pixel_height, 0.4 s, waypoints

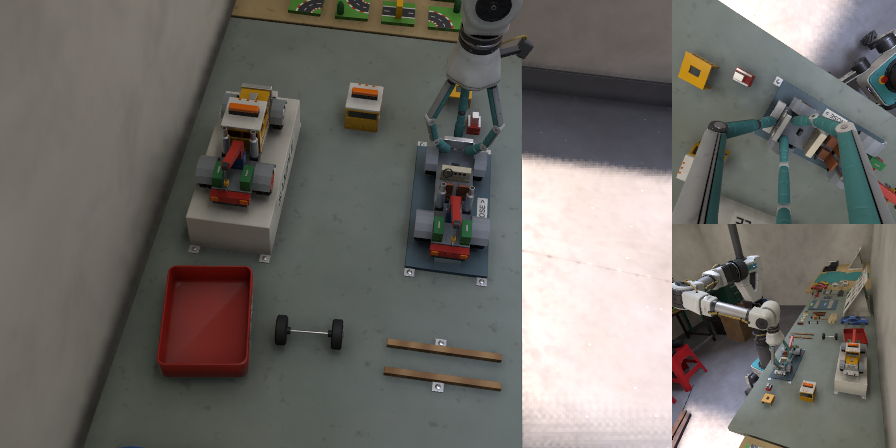R 228 954 912, 0 100 -1, -13 -1 -99, 28, tips 0 -21 200, 18 10 200, -17 10 200. Camera 1016, 3 79 61, 100 -3 0

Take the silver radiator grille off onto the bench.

R457142061501500500499t500500500i500500500m499500500
